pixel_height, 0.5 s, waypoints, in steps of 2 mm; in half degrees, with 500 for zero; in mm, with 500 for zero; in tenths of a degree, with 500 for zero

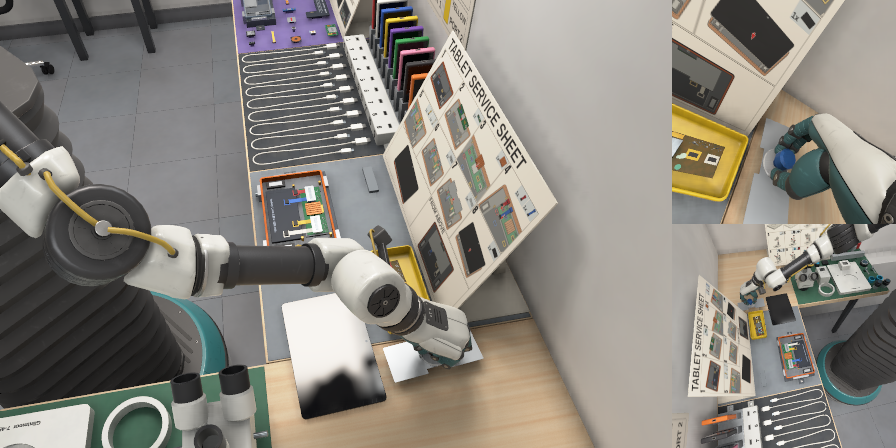R 135 741 370, 0 100 0, 100 0 0, 17, tips 16 32 124, 24 65 125, 6 63 125, -10 43 56, -22 42 51. Base. Camera 1541, -1 77 64, 100 2 0

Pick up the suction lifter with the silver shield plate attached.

R395334412500491500485t501508498i499495499m500496499r499500500l501500500
